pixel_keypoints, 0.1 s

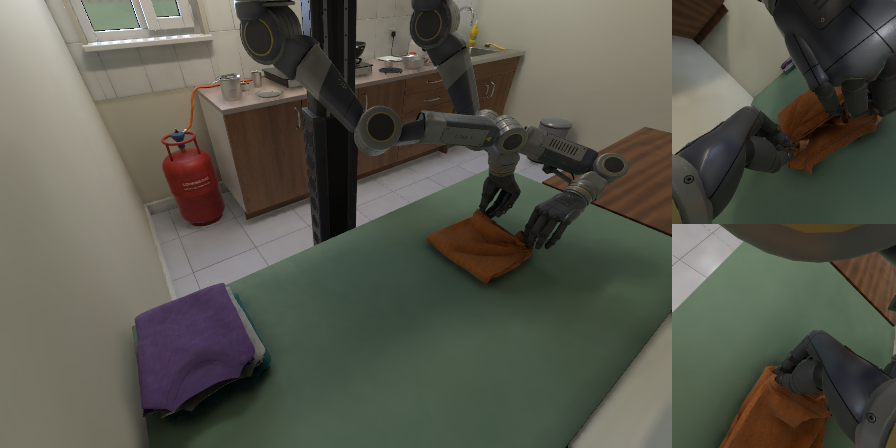R 416 -39 865, -29 85 44, 82 -2 57, 0, tips 11 40 125, 19 47 124, 5 52 125, -12 47 121, -27 49 110. L 485 38 771, -32 85 42, 81 1 59, 0, tips 15 -38 124, 20 -52 126, 4 -49 125, -13 -47 122, -28 -49 109. Base. Camera 1354, -2 -79 -61

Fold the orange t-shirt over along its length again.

R666424510642482510646482510t506526489i500489495m500494497r500500500l500500500 L719464510691526509688526510t502476490i499514495m501505496r500500500l500500500 B500500500
